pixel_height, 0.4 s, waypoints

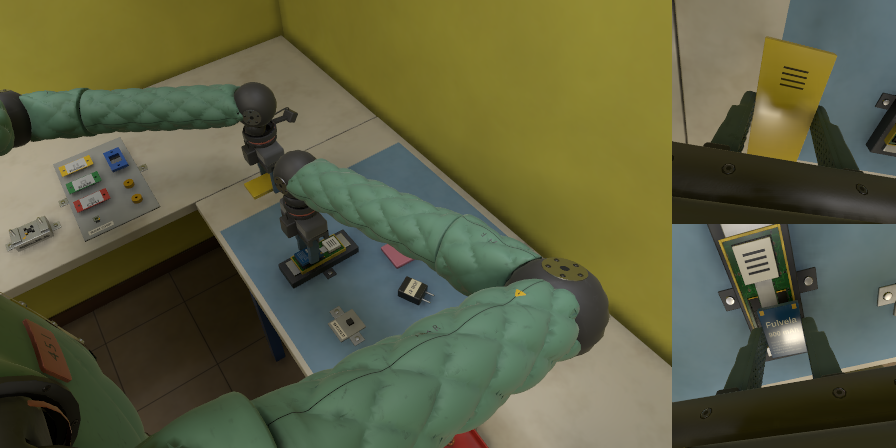R -114 858 658, -1 100 -8, 54 -6 -84, 35. L -203 827 844, 0 100 -1, 54 0 -84, 52. Camera 922, -5 76 65, 100 6 0

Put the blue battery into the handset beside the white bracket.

R307249059500500500495 L270179096500500500490
